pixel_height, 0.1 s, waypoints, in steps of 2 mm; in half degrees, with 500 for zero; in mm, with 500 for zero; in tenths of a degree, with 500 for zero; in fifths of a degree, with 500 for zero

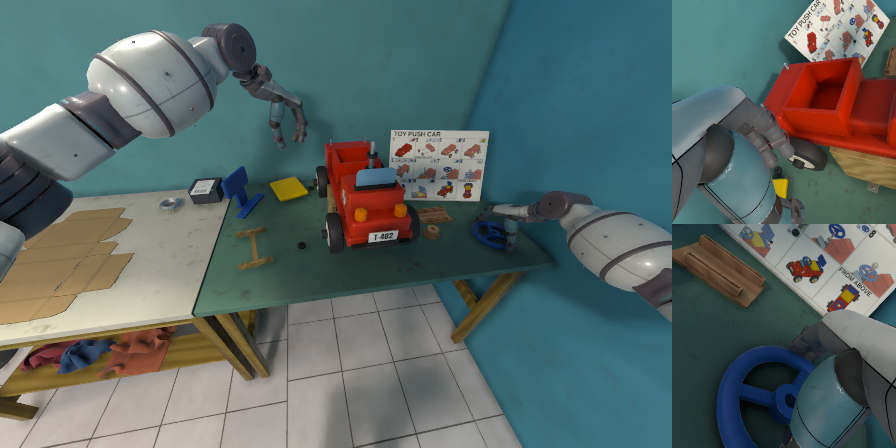R 608 602 627, 0 100 2, -18 -2 98, 119, tips 22 -24 146, 30 138 149, 6 138 150. L -139 256 680, 0 100 -1, -58 0 -81, 48, tips 21 -24 153, 34 -92 155, 9 -92 155. Base. Head -9 41. Camera 1415, 0 66 75, 100 0 0

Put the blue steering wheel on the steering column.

R494229417500500500500t499513504i500488505m500493502 L289138579501501500501t501500500i500499500m500500500 B500501500 E499500
